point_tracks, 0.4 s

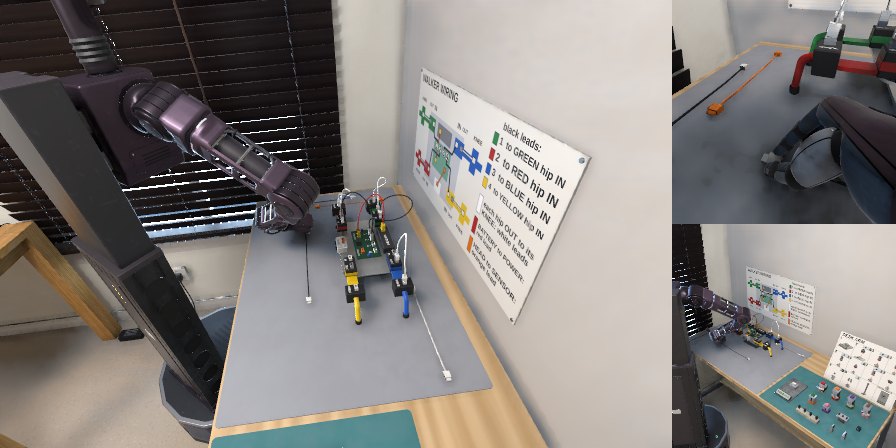R -109 1 1070, -1 24 97, 99 -13 4, 2, tips 13 28 104, 13 48 106, 5 37 55, -8 33 49, -18 33 44. Base. Camera 646, -8 -80 -60
0: (300.4, 214.0, 0.954)
1: (300.8, 223.7, 1.070)
2: (307.0, 222.9, 1.070)
3: (0.013, 0.028, 0.104)
4: (0.013, 0.048, 0.106)
5: (0.005, 0.037, 0.055)
6: (-0.008, 0.033, 0.049)
7: (-0.018, 0.033, 0.044)
base: (0.000, 0.000, 0.000)

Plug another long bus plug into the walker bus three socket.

0: (301.1, 199.9, 0.926)
1: (303.6, 214.0, 1.040)
2: (309.2, 212.2, 1.041)
3: (0.014, 0.039, 0.101)
4: (0.015, 0.038, 0.102)
5: (0.005, 0.037, 0.053)
6: (-0.008, 0.034, 0.048)
7: (-0.018, 0.034, 0.043)
